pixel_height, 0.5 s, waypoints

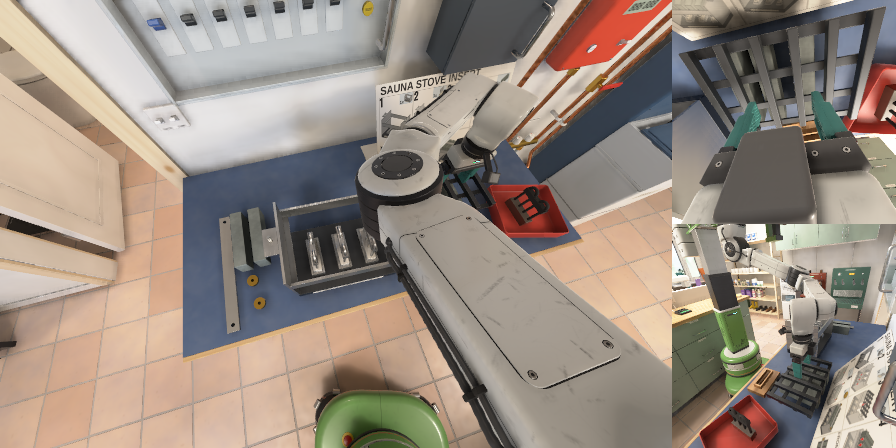R 318 521 367, 0 100 0, 97 0 26, 74. Camera 650, 0 91 41, 100 0 0

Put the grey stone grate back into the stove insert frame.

R441189080500500500500
